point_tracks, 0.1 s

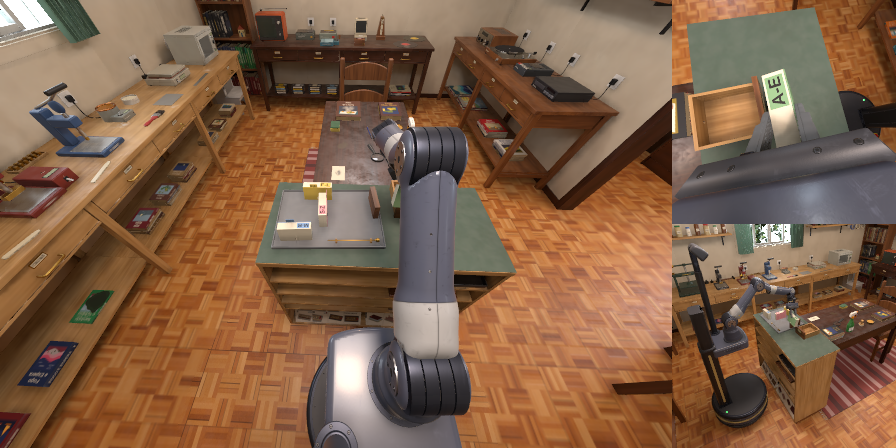R 272 -122 785, 55 65 52, 0 63 -78, 33. Base. Head 1 51. Camera 1598, 0 -62 -78
0: (398.7, 160.9, 0.722)
1: (410.6, 184.3, 0.806)
2: (414.6, 192.1, 0.764)
base: (0.000, 0.000, 0.000)
head: (0.021, 0.898)

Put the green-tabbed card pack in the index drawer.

0: (398.5, 160.8, 0.720)
1: (410.8, 184.9, 0.800)
2: (414.1, 191.2, 0.766)
base: (0.005, -0.003, 0.000)
head: (0.020, 0.896)
